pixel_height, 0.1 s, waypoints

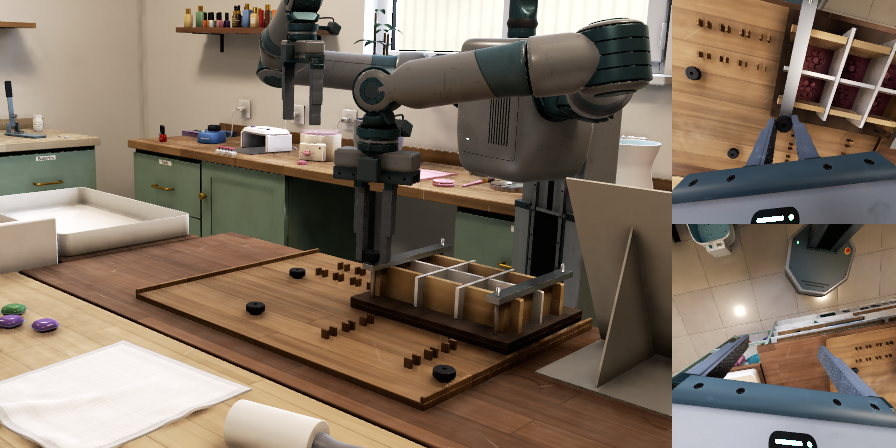R -73 152 1836, 0 100 0, 46 0 -89, 128. L 68 319 1274, 0 100 0, 92 0 -39, 28. Base. Camera 425, 1 21 98, 100 -3 0

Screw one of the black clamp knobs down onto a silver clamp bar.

R300116273500500500500 L373252107500577500472 B500500500
